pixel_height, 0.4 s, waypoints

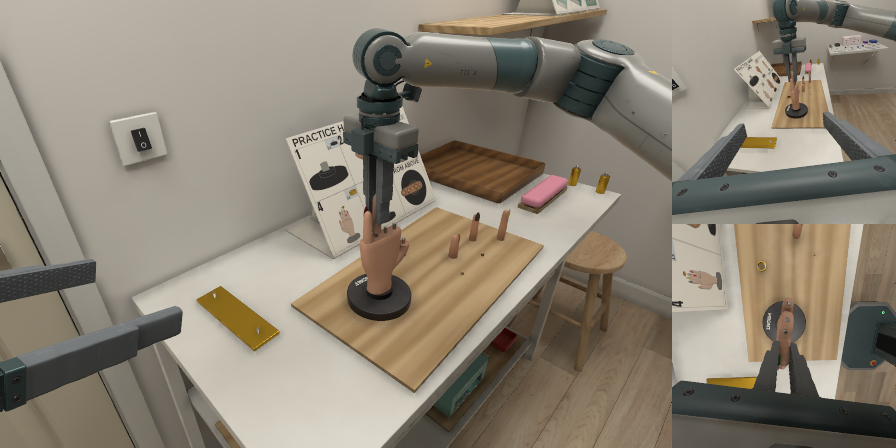R 64 343 616, 1 100 0, 60 -1 -80, 16. L -211 244 289, 51 36 78, 84 0 -55, 128. Base. Camera 555, -1 51 86, 100 3 0

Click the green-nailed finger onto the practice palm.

R377213208500500500484 L119295310 B500500500
